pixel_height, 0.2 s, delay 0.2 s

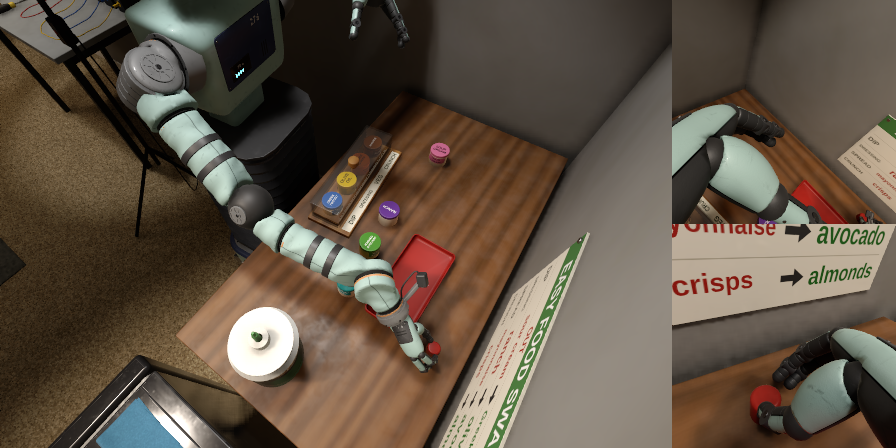R 169 748 147, 61 79 1, 2 0 -100, 24, tips 14 25 103, 17 59 104, 3 63 104. L 60 326 557, 16 51 -85, -88 -32 -36, 81, tips 13 10 103, 18 -89 104, 3 -89 105. Camera 778, -3 86 52, 100 4 0

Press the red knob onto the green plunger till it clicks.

R432347018500500500518t498487501i500507501m500503501 L378036452
